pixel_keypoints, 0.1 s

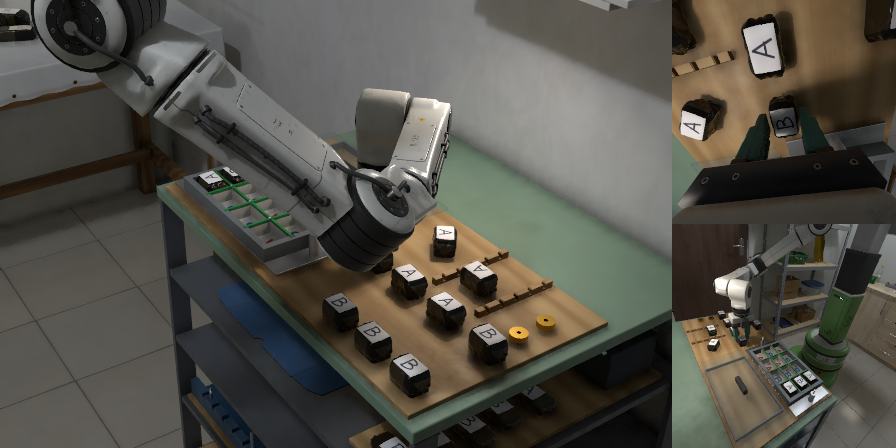R 65 34 1537, -1 86 52, -87 25 -43, 42. Base. Camera 871, 1 -86 -52

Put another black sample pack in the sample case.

R542431500555524499525537501
